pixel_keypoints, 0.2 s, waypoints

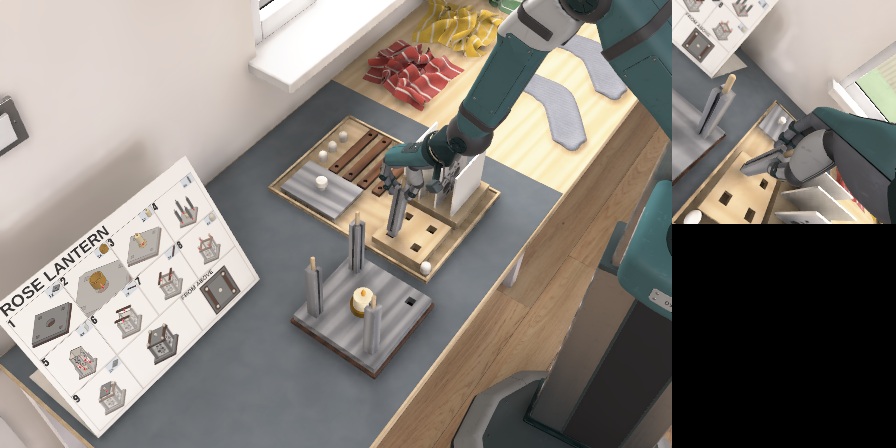R 126 -64 1386, 2 62 78, -79 -47 40, 18, tips 16 30 124, 24 63 125, 6 63 125. Base. Camera 1197, -1 -64 -77

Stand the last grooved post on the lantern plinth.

R586387476586459479576450475t500505499i500498500m500497499 B500500500
